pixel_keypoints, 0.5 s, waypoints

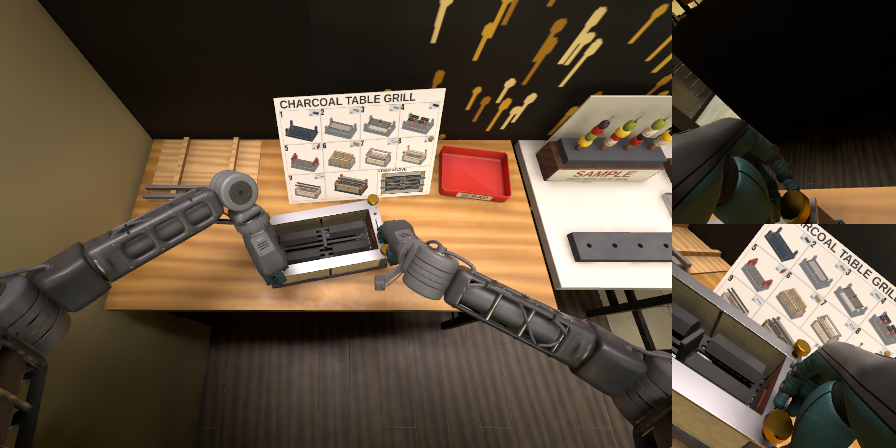R 122 60 734, 0 38 93, -18 -91 37, 37, tips 15 21 124, 24 73 125, 6 73 125, -10 40 66. L -146 109 712, 2 43 90, -51 -77 38, 0, tips 3 -48 117, 25 -58 125, 4 -55 124, -10 -43 56. Base. Head 1 66. Camera 824, 0 -40 -91

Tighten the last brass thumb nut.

R559508501552552501546519501t500500500i500500500m500500500r500500500 L420540503431562503435572503t515482493i495519493m501517492r500500500 B500500500 E500500
